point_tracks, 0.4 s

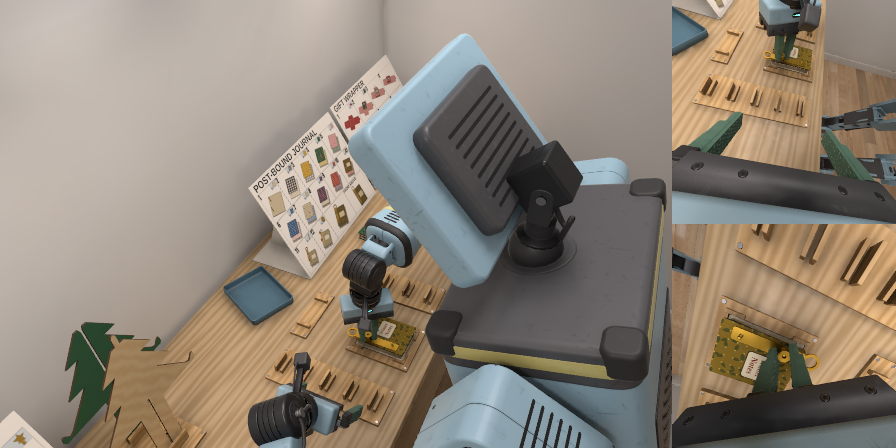R 75 255 1272, 8 77 63, -98 16 -8, 16. L -13 335 1050, 38 14 92, 89 24 -40, 110. Base. Camera 1056, -7 -77 -64
0: (365.1, 297.7, 1.196)
1: (374.9, 332.1, 1.273)
2: (359.7, 334.9, 1.270)
10: (300.8, 409.5, 0.940)
11: (358.9, 411.2, 1.024)
12: (298.8, 386.4, 1.076)
base: (0.000, 0.000, 0.000)

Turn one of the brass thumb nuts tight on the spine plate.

0: (364.8, 297.9, 1.196)
1: (370.8, 335.6, 1.266)
2: (363.9, 331.4, 1.277)
10: (300.9, 409.4, 0.940)
11: (358.9, 411.1, 1.024)
12: (298.8, 386.3, 1.076)
